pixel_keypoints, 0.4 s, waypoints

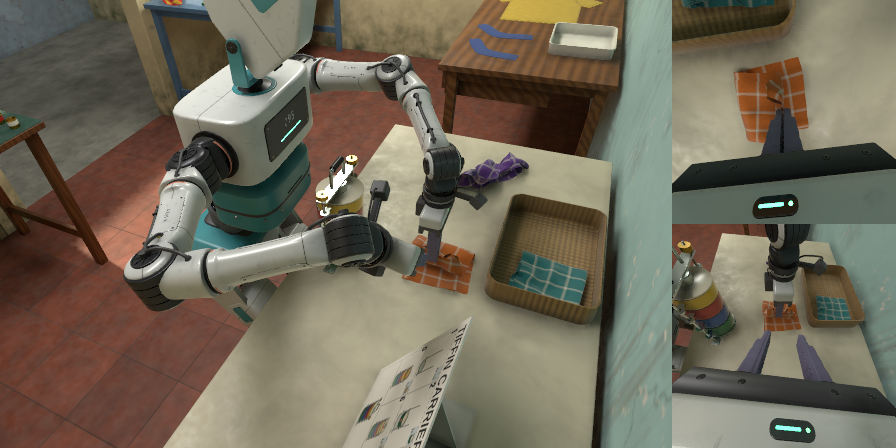R 133 55 870, 45 13 89, 82 34 -46, 49. L 229 73 1099, 7 75 66, -41 63 -66, 3. Base. Camera 855, -6 -75 -66

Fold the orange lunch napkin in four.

R547535500 L597500504592559506595553501 B500500500
